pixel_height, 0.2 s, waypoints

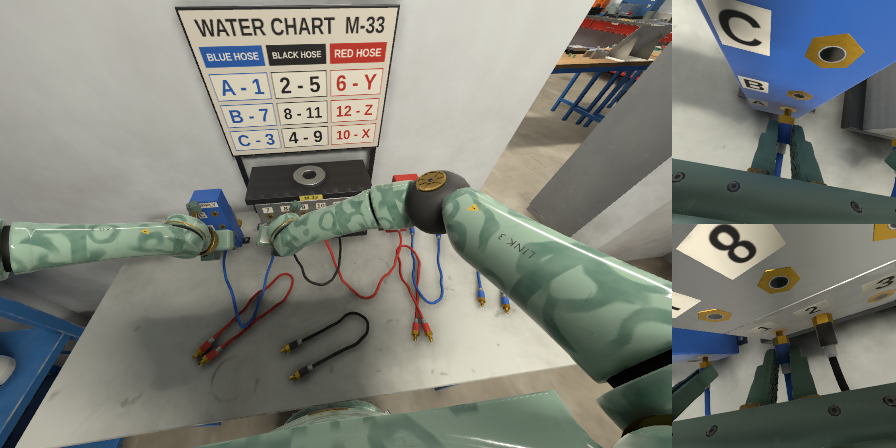R -179 525 403, -39 77 51, 91 39 11, 14. L -318 524 388, -7 84 53, 99 0 13, 15. Base. Camera 580, 0 74 67, 100 0 0

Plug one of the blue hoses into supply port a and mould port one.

R275237053500500500486 L226240056500500500485 B500500500
